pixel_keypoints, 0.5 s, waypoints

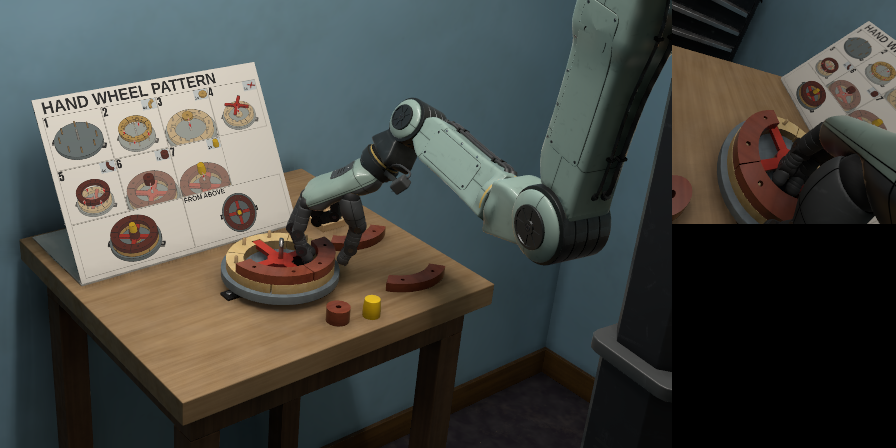R -17 47 1663, -8 89 45, -98 -14 10, 36, tips 19 28 148, 30 83 150, 9 83 150, -13 52 68. Base. Camera 854, 6 -89 -45

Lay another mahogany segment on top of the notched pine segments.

R498427496512533496475525496t500499500i500500500m499502500r500497510 B500500500
